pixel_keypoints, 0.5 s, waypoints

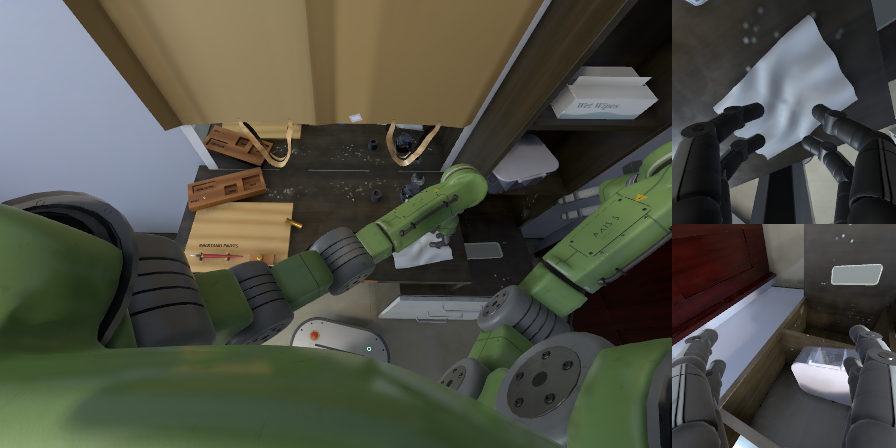R 596 -45 564, 46 11 88, -88 13 45, 126, tips 18 -74 147, 18 74 147, -18 74 147, -18 -74 147. L 269 32 768, 0 45 89, 86 46 -23, 46, tips 18 35 146, 18 -27 145, -18 -28 146, -18 28 145. Base. Camera 779, 0 -45 -89

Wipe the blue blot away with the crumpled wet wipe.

R800450500 L595503584594536571571519573t500502501i500490501m500491501r500509501 B500500500
